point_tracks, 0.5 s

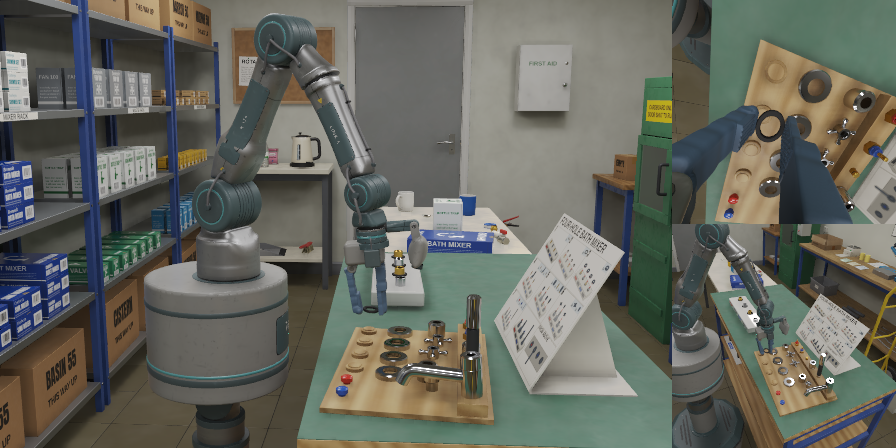R 91 180 1539, 10 98 15, 99 -8 -13, 33. Base. Camera 528, 0 -98 -17
0: (372.3, 252.2, 1.521)
1: (365.2, 308.1, 1.542)
2: (390.0, 306.5, 1.535)
base: (0.000, 0.000, 0.000)

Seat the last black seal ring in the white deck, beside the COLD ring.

0: (380.5, 235.7, 1.627)
1: (374.2, 288.1, 1.650)
2: (397.3, 286.3, 1.643)
